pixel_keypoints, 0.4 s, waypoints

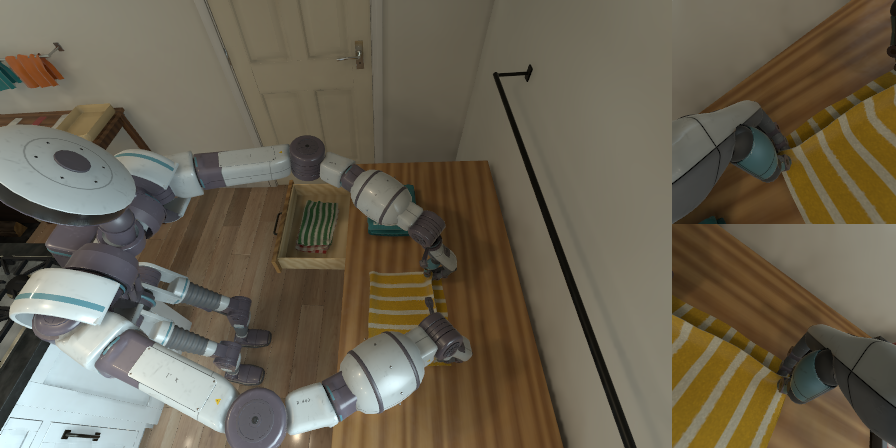R 312 393 988, -23 54 81, 97 20 14, 0, tips 22 54 151, 30 70 154, 6 66 153. L 329 175 1136, -22 55 81, -97 -20 -13, 0, tips 22 -52 151, 29 -70 154, 6 -67 152. Base. Camera 1886, -12 -58 -81

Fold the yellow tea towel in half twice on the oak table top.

R626678504t501511496i499489496m500499500 L613551503t502490496i500510496m499499500 B500500500
